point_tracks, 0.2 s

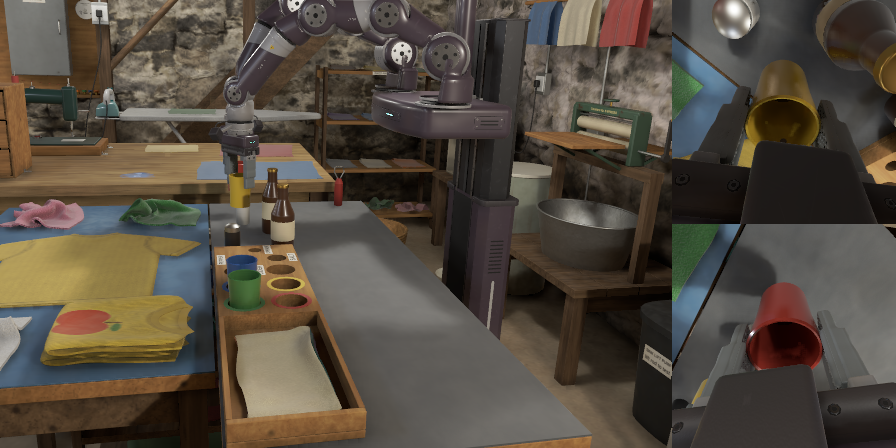R -279 -157 1764, -4 96 28, 53 -22 82, 58. L -245 -110 1602, -3 96 28, 72 21 -66, 58. Base. Camera 486, 3 -96 -28
0: (236.1, 125.2, 1.731)
1: (227.2, 169.7, 1.733)
2: (245.3, 165.7, 1.796)
10: (239.0, 133.7, 1.568)
11: (249.3, 182.9, 1.576)
12: (230.4, 177.9, 1.627)
base: (0.000, 0.000, 0.000)

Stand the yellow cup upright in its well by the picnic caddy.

0: (234.5, 115.9, 1.729)
1: (226.1, 160.5, 1.732)
2: (243.7, 156.9, 1.793)
10: (238.1, 124.0, 1.560)
11: (248.3, 173.4, 1.569)
12: (230.0, 168.9, 1.618)
